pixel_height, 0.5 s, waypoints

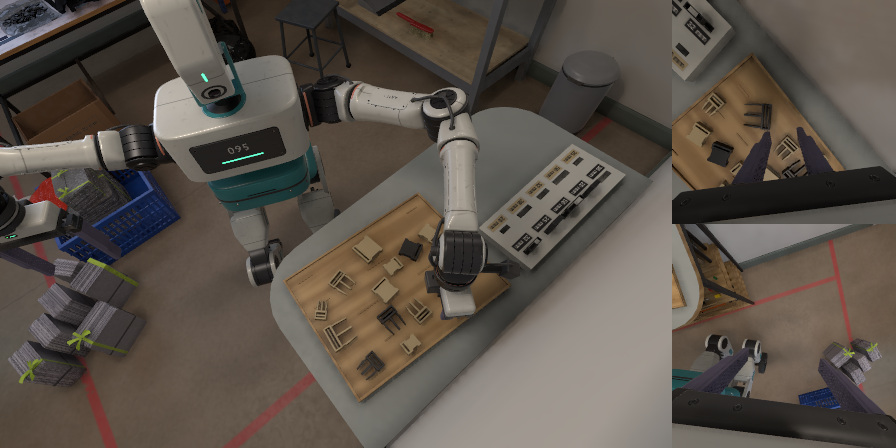R -589 602 289, 0 100 0, -97 0 -23, 128. L 148 754 223, 6 100 1, 6 1 -100, 47. Base. Camera 833, -9 87 49, 99 11 0

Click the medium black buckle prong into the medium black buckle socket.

R081259232 L403334072487455548500 B500500500
